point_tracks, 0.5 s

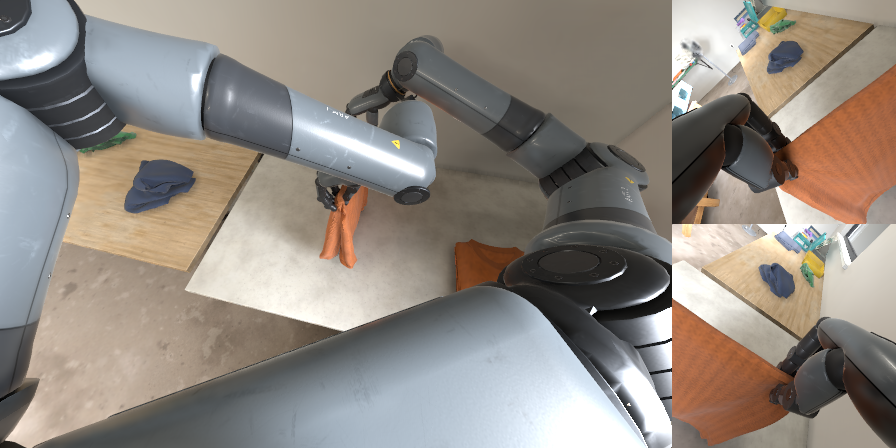R 62 -236 613, -2 53 85, -96 -26 14, 3, tips 16 31 124, 24 49 125, 6 51 125, -13 49 122. L 6 -60 503, 0 53 85, 96 25 -16, 3, tips 15 -31 124, 24 -50 125, 6 -52 125, -13 -49 122. Base. Head -18 58. Camera 730, 0 -53 -85
0: (362.8, 91.9, 0.512)
1: (361.5, 137.7, 0.612)
2: (353.5, 136.1, 0.615)
3: (0.016, 0.031, 0.124)
4: (0.024, 0.049, 0.125)
5: (0.006, 0.051, 0.125)
6: (-0.013, 0.049, 0.122)
10: (338.0, 154.0, 0.402)
11: (342.5, 197.5, 0.502)
12: (332.6, 195.1, 0.505)
13: (0.015, -0.031, 0.124)
14: (0.024, -0.050, 0.125)
15: (0.006, -0.052, 0.125)
16: (-0.013, -0.049, 0.122)
base: (0.000, 0.000, 0.000)
head: (-0.315, 1.012)

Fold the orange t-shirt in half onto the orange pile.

0: (362.8, 91.4, 0.511)
1: (361.1, 137.3, 0.612)
2: (353.9, 135.9, 0.614)
3: (0.022, 0.073, 0.102)
4: (0.022, 0.025, 0.111)
5: (0.006, 0.038, 0.118)
6: (-0.013, 0.048, 0.121)
10: (337.5, 153.6, 0.401)
11: (341.4, 197.0, 0.502)
12: (332.9, 195.0, 0.505)
13: (0.023, -0.075, 0.102)
14: (0.022, -0.024, 0.111)
15: (0.006, -0.040, 0.118)
16: (-0.013, -0.048, 0.121)
